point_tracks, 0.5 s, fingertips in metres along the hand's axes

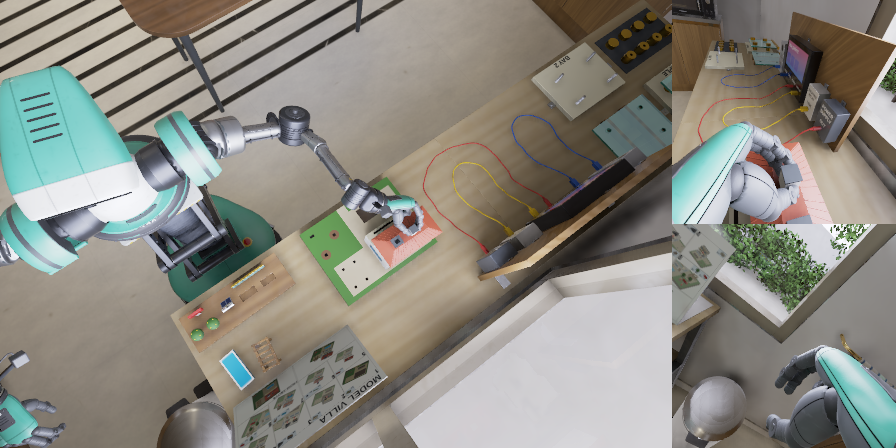R -657 455 897, 9 41 91, 56 73 -39, 32, tips 15 23 124, 23 70 125, 7 71 125, -10 40 66, -22 39 59. L 219 13 1103, 40 73 55, -81 57 -17, 14, tips 15 -31 124, 24 -60 125, 7 -61 125, -10 -43 56, -22 -42 51. Base. Camera 1261, 1 -26 -97
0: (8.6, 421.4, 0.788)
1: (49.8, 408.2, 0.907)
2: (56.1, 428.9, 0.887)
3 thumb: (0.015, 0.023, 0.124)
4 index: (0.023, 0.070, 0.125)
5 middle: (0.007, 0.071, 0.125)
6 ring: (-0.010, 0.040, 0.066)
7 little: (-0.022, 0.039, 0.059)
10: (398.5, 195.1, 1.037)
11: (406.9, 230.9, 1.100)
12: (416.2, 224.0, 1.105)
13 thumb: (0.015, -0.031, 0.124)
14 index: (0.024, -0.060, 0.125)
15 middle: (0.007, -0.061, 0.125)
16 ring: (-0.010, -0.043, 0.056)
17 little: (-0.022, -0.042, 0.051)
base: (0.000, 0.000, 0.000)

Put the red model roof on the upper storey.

0: (8.5, 421.5, 0.788)
1: (49.8, 408.3, 0.907)
2: (56.0, 428.9, 0.887)
5 middle: (0.007, 0.070, 0.125)
10: (397.9, 196.3, 1.042)
11: (408.1, 230.3, 1.108)
12: (413.5, 226.2, 1.111)
13 thumb: (0.019, -0.056, 0.114)
14 index: (0.022, -0.048, 0.121)
15 middle: (0.005, -0.048, 0.119)
16 ring: (-0.010, -0.043, 0.055)
